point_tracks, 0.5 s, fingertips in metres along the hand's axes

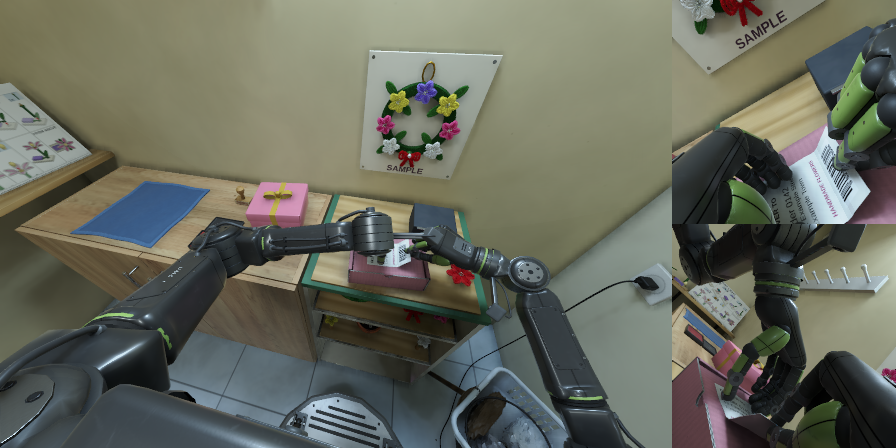R 184 67 557, -58 15 80, -63 -71 -33, 0, tips 16 38 124, 17 49 125, 6 45 63, -10 43 56, -22 42 51. L 117 70 581, 14 67 73, -13 74 -66, 40, tips 15 -19 124, 21 -74 125, 4 -74 125, -13 -75 121, -28 -77 109. Base. Camera 1346, 0 -70 -71
0: (458.1, 246.7, 0.462)
1: (410.8, 252.4, 0.561)
2: (406.7, 247.1, 0.554)
3 thumb: (0.016, 0.038, 0.124)
4 index: (0.017, 0.049, 0.125)
5 middle: (0.006, 0.045, 0.063)
6 ring: (-0.010, 0.043, 0.056)
7 little: (-0.022, 0.042, 0.051)
10: (380.4, 218.3, 0.494)
11: (380.1, 259.8, 0.562)
12: (380.1, 240.7, 0.601)
13 thumb: (0.015, -0.019, 0.124)
14 index: (0.021, -0.074, 0.125)
15 middle: (0.004, -0.074, 0.125)
16 ring: (-0.013, -0.075, 0.121)
17 little: (-0.028, -0.077, 0.109)
base: (0.000, 0.000, 0.000)

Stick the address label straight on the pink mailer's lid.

0: (458.3, 246.8, 0.461)
1: (411.0, 252.5, 0.560)
2: (406.8, 247.1, 0.554)
3 thumb: (0.017, 0.046, 0.122)
4 index: (0.018, 0.042, 0.122)
5 middle: (0.006, 0.044, 0.063)
6 ring: (-0.011, 0.043, 0.055)
7 little: (-0.021, 0.041, 0.052)
10: (380.1, 220.3, 0.498)
11: (379.7, 261.4, 0.565)
12: (379.7, 242.3, 0.605)
16 ring: (-0.013, -0.074, 0.121)
